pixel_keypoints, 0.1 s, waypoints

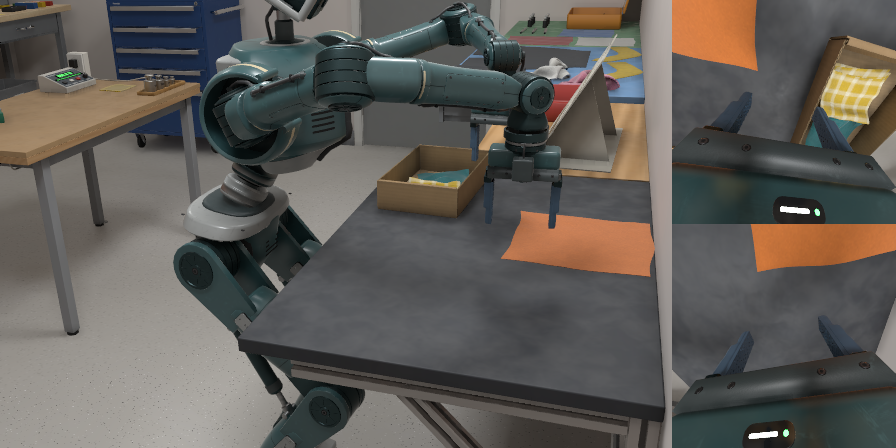R 307 -10 1250, 3 93 37, 96 8 -27, 91. L 338 -141 1571, 3 93 38, -91 -13 39, 85. Base. Camera 1358, -4 -93 -37

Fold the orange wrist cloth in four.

R708389518669485519737494517 L694328476663410478718418475 B500500500
